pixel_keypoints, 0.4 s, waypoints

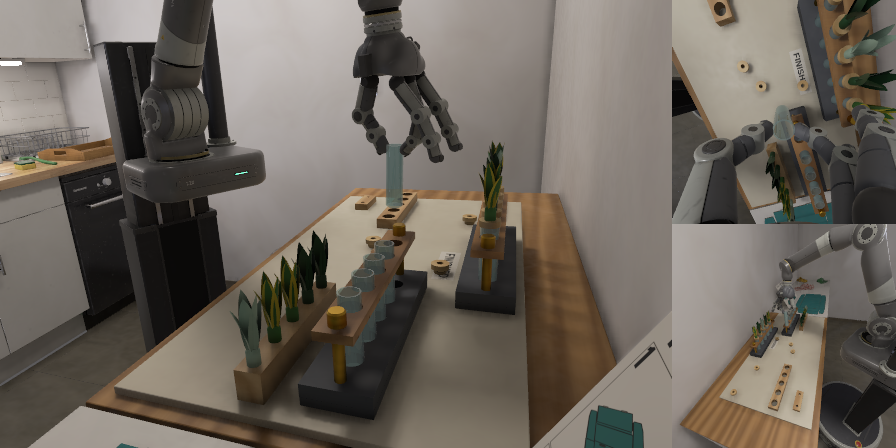R 99 -139 804, 14 90 40, 76 16 -62, 24, tips 0 -25 175, 30 97 176, 0 22 178, -30 95 175. Camera 380, -5 -95 -30

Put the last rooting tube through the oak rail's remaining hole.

R545278386545397388562399397t500511496i500500500m500482494r500500500
